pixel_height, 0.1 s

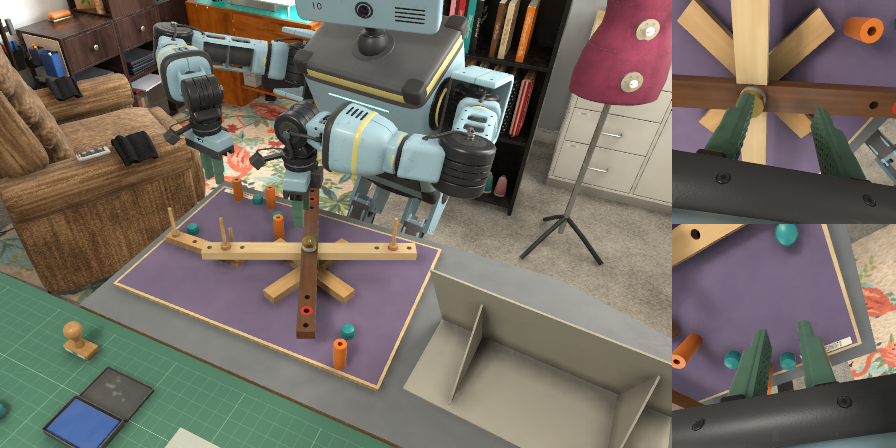R -281 655 1005, -1 100 0, -80 -1 60, 25. L -65 648 854, 0 100 1, 16 -1 99, 51. Base. Camera 798, 1 62 78, 100 -1 0

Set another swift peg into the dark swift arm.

R214175143500500500500 L301212150500500500500 B498485485
